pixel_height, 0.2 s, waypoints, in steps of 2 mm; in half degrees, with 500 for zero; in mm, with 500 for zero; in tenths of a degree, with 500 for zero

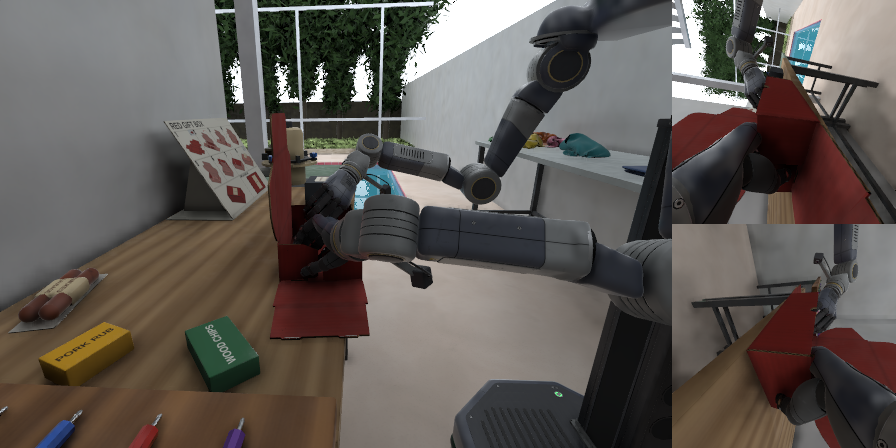R -50 252 761, -71 70 -6, 6 -3 -100, 4, tips 13 38 122, 20 56 124, 5 57 123, -12 58 121, -27 58 109. L -49 261 537, -65 72 26, -11 25 -96, 0, tips 11 -41 124, 21 -55 125, 4 -54 126, -13 -54 121, -28 -60 109. Base. Camera 1064, 0 32 95, 100 1 0

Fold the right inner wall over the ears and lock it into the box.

R316232395500500498496t505517494i500493497m500498500r500499499l500498499 L309268400500501501500t504482493i499513494m500506496r501502499l500500500 B501500500
